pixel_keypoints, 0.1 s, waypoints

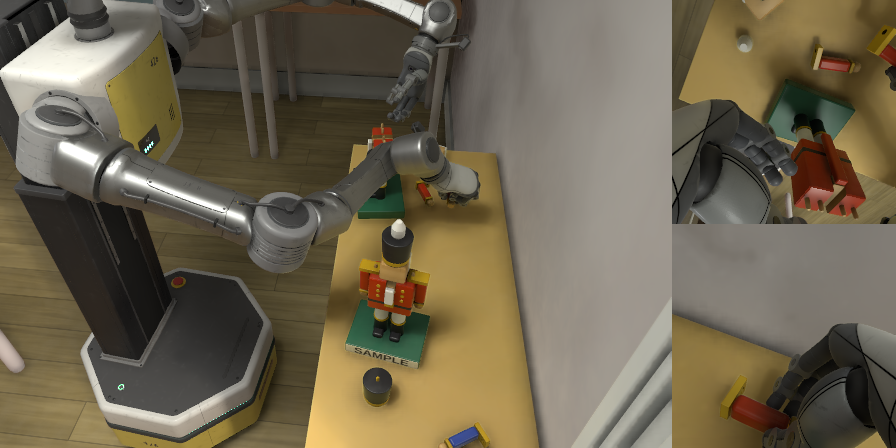R 267 -65 1265, 1 39 92, 100 9 -4, 14, tips 16 34 134, 26 64 135, 7 64 135, -11 46 60. L 140 -266 1257, -52 70 -49, 6 -55 -84, 37, tips 14 -24 134, 26 -77 135, 7 -78 136, -11 -44 71. Base. Camera 899, -1 -72 -70

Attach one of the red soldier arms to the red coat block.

R605421460591452466601456466t500516495i499493498m500493497r500499500 L570250458555295461551322471t500501500i500499500m500499500r500500499 B500500500
